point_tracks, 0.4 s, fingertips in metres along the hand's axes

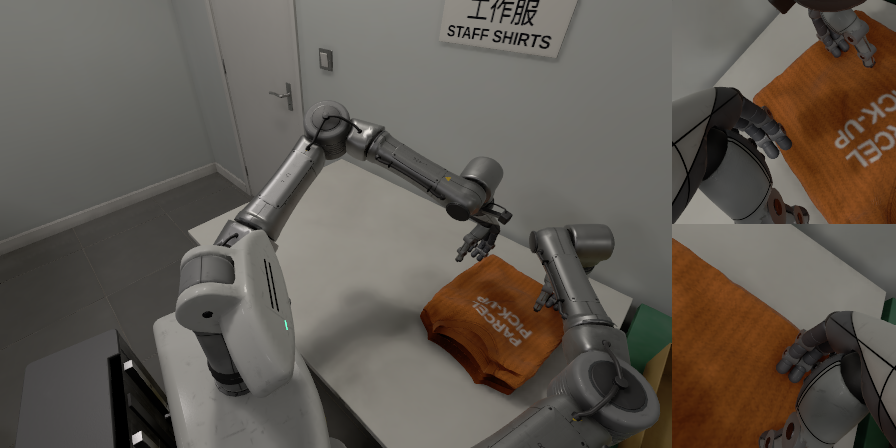R 538 206 852, -33 86 38, 75 -1 66, 59, tips 12 13 134, 25 88 135, 7 88 136, -11 89 131. L 343 82 835, -28 85 45, -81 5 -59, 59, tips 13 -14 134, 24 -88 135, 6 -88 135, -11 -89 132. Base. Camera 792, -2 -78 -63
0: (568.5, 264.3, 0.806)
1: (535.9, 304.5, 0.826)
2: (545.8, 299.3, 0.878)
3 thumb: (0.012, 0.013, 0.134)
4 index: (0.025, 0.088, 0.135)
5 middle: (0.007, 0.088, 0.136)
6 ring: (-0.011, 0.089, 0.131)
10: (492.3, 214.7, 0.781)
11: (460.2, 256.8, 0.812)
12: (477.6, 253.4, 0.858)
13 thumb: (0.013, -0.014, 0.134)
14 index: (0.024, -0.088, 0.135)
15 middle: (0.006, -0.088, 0.135)
16 ring: (-0.011, -0.089, 0.132)
base: (0.000, 0.000, 0.000)

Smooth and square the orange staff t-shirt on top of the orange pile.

0: (569.1, 264.7, 0.807)
1: (536.4, 304.8, 0.828)
2: (546.5, 299.2, 0.880)
3 thumb: (0.012, 0.012, 0.134)
4 index: (0.025, 0.089, 0.135)
5 middle: (0.007, 0.089, 0.136)
10: (492.4, 214.7, 0.781)
11: (460.3, 256.8, 0.812)
12: (477.7, 253.5, 0.858)
13 thumb: (0.012, -0.014, 0.134)
